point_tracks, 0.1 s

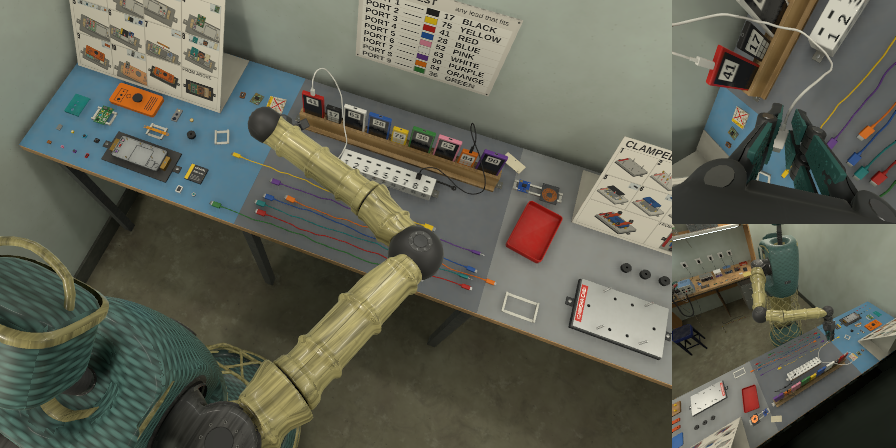R -133 -253 1470, 16 -6 99, -10 99 7, 15. Base. Camera 2242, 0 -38 -93
0: (277.1, 129.5, 1.351)
1: (289.0, 128.4, 1.468)
2: (287.8, 140.7, 1.471)
base: (0.000, 0.000, 0.000)

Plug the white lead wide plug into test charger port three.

0: (282.7, 139.5, 1.326)
1: (295.2, 133.3, 1.439)
2: (296.3, 143.4, 1.443)
